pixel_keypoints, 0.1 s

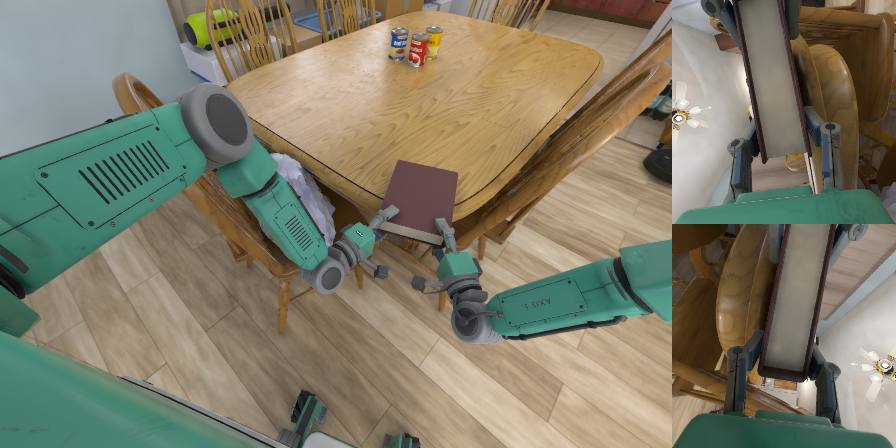R 233 16 664, -14 -76 63, 0 -64 -77, 45. L 131 -12 687, 74 -52 42, 0 64 77, 45. Base. Head 20 50. Camera 1303, 0 -64 -77

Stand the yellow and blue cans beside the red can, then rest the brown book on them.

R620576498596519493603497504 L518531498552502493555479504 B500500500 E501500
